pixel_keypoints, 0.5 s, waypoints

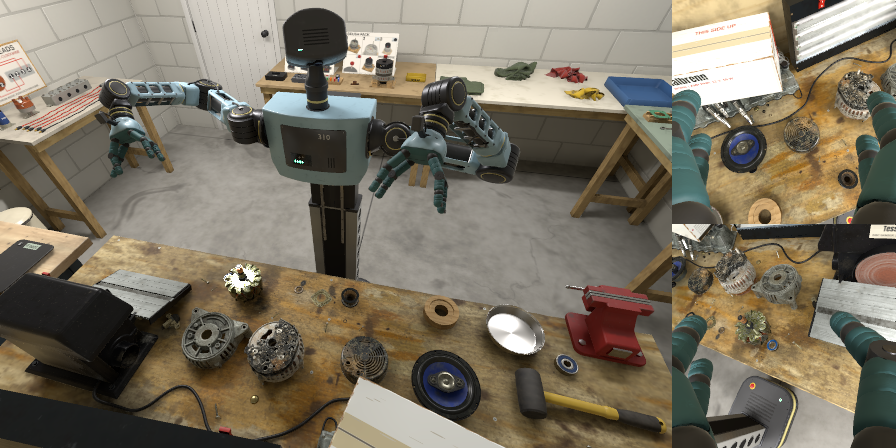R -561 -168 908, 35 93 -11, -92 37 11, 87, tips 19 -62 131, 19 41 136, -19 90 117, -19 -66 131. L 139 -54 630, -36 93 -12, -82 -26 51, 112, tips 19 66 131, 19 -66 131, -19 -66 131, -19 66 131. Base. Camera 885, -3 -72 -69

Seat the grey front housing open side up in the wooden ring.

R289353500313402501289418498t500500500i500475498m500502499 L590375500 B500500500
